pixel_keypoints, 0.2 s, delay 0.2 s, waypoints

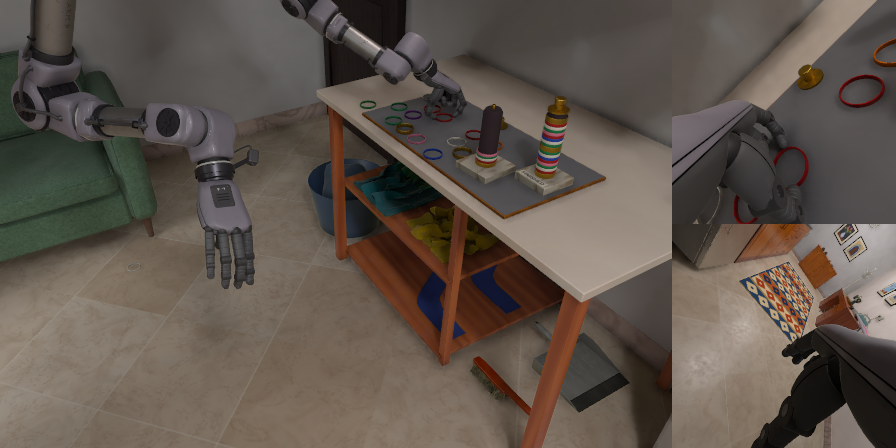R -179 62 934, -16 87 46, 49 47 -73, 96, tips 15 -12 123, 26 105 124, 5 106 125, -16 106 122, -40 102 103. L 307 -304 1540, 4 80 59, -96 19 -20, 29, tips 15 -14 115, 23 -73 116, 5 -44 70, -11 -40 62, -27 -38 56. Base. Camera 1363, -4 -80 -59

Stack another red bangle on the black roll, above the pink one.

R400459499384528500407580500t500500500i500500500m500500500r500500500l500500500 L611276500601339501614335500t501498499i501496500m500500497r500500497l500500498 B500500500
